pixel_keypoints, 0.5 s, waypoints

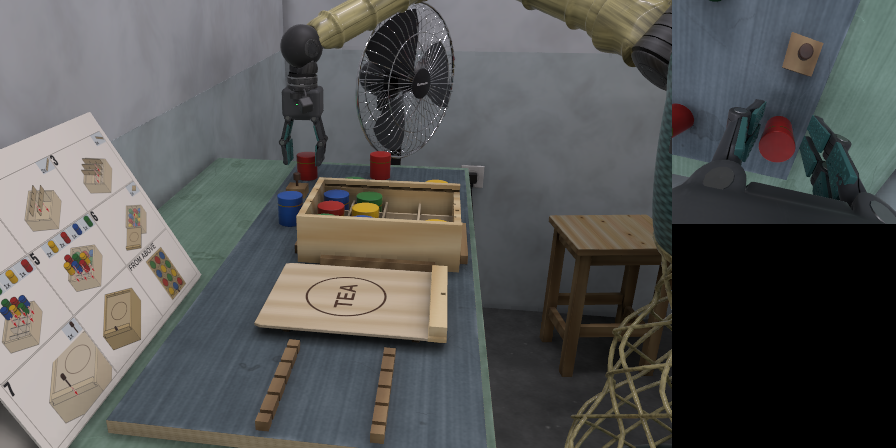R -70 -151 1392, 0 92 38, -99 -6 15, 57. Base. Camera 469, -1 -92 -38

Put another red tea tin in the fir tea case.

R466313500479396501455395499 B500500500
